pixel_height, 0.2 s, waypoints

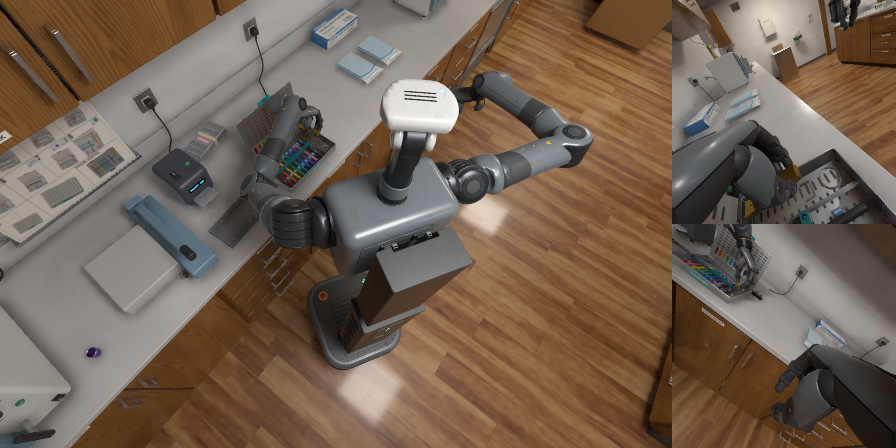R 472 947 946, 0 100 -1, -77 1 63, 5, tips 17 31 124, 25 61 125, 6 44 75, -13 41 66. L -39 1046 938, 21 97 -10, -61 5 -79, 14, tips 17 -31 123, 25 -61 124, 6 -62 124, -14 -42 57. Base. Camera 1121, 4 90 44, 100 -4 0

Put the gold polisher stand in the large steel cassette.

R446114173t500500500i500500500m500500499r500500500 L314131065499498499486t503476490i499513495m500511495r500501500 B500500500
